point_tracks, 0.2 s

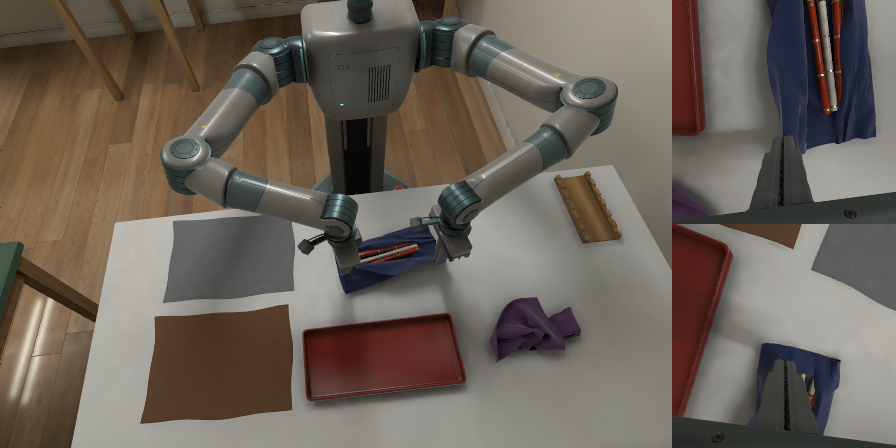R 21 114 1080, 6 51 86, -31 -81 50, 2. L 270 89 1090, 6 51 86, -26 -82 51, 2. Base. Camera 1934, -6 -51 -86
0: (341.0, 245.5, 0.978)
1: (344.7, 270.9, 1.075)
2: (342.0, 263.6, 1.086)
10: (447.2, 234.6, 0.987)
11: (437.6, 253.7, 1.095)
12: (440.8, 260.9, 1.084)
base: (0.000, 0.000, 0.000)

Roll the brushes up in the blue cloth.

0: (340.2, 240.9, 0.963)
1: (343.8, 266.7, 1.061)
2: (341.3, 259.9, 1.071)
10: (447.3, 225.2, 0.977)
11: (437.4, 245.3, 1.085)
12: (440.5, 251.9, 1.075)
